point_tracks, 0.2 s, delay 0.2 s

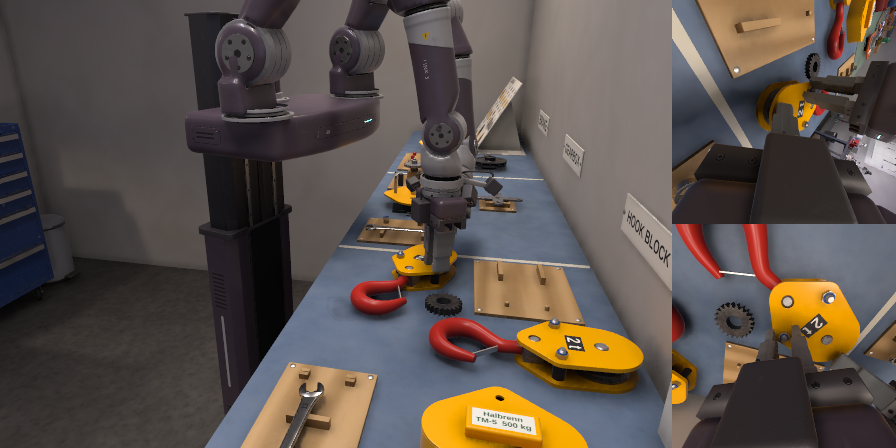R 175 64 854, 1 94 34, -26 -32 91, 22. L 210 28 937, -24 85 -48, -50 -53 -69, 0. Base. Camera 1301, -2 -94 -34
0: (439.7, 193.6, 0.813)
1: (441.3, 264.9, 0.835)
2: (430.5, 255.4, 0.873)
10: (452.8, 186.8, 0.994)
11: (443.1, 235.2, 0.930)
12: (446.8, 240.5, 0.944)
base: (0.000, 0.000, 0.000)

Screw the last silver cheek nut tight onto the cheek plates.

0: (434.4, 182.2, 0.804)
1: (436.4, 254.4, 0.825)
2: (425.0, 245.3, 0.864)
10: (452.1, 188.1, 0.995)
11: (442.3, 236.9, 0.932)
12: (446.0, 242.1, 0.946)
